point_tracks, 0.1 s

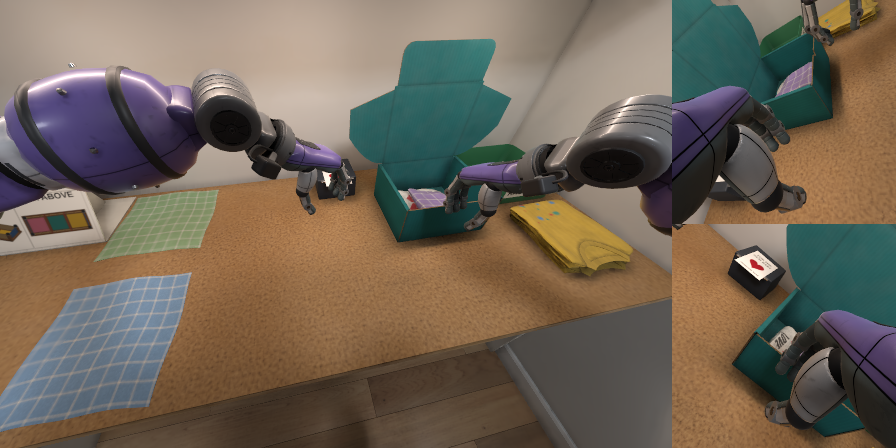R 242 -16 433, -1 69 73, -33 -69 65, 32, tips 15 24 124, 21 70 125, 4 71 125, -13 71 122. L -20 -45 435, 7 65 75, -81 48 -34, 50, tips 15 -15 124, 21 -79 125, 4 -80 125, -13 -80 122. Base. Head 0 46. Camera 463, 0 -69 -72
0: (492.2, 159.1, 0.346)
1: (469.5, 223.8, 0.417)
2: (451.1, 206.0, 0.450)
3: (0.015, 0.024, 0.124)
4: (0.021, 0.070, 0.125)
5: (0.004, 0.071, 0.125)
6: (-0.013, 0.071, 0.122)
10: (316.5, 142.7, 0.344)
11: (309.5, 208.0, 0.423)
12: (339.2, 191.9, 0.447)
13: (0.015, -0.015, 0.124)
14: (0.021, -0.079, 0.125)
15: (0.004, -0.080, 0.125)
16: (-0.013, -0.080, 0.122)
base: (0.000, 0.000, 0.000)
head: (0.000, 0.802)

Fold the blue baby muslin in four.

0: (492.6, 159.1, 0.345)
1: (469.8, 223.9, 0.416)
2: (451.3, 206.0, 0.449)
4: (0.021, 0.069, 0.125)
10: (316.4, 142.7, 0.343)
11: (309.3, 208.1, 0.422)
12: (339.2, 192.0, 0.446)
13: (0.015, -0.014, 0.124)
14: (0.021, -0.080, 0.125)
16: (-0.012, -0.080, 0.122)
base: (-0.018, 0.034, 0.019)
head: (0.000, 0.804)
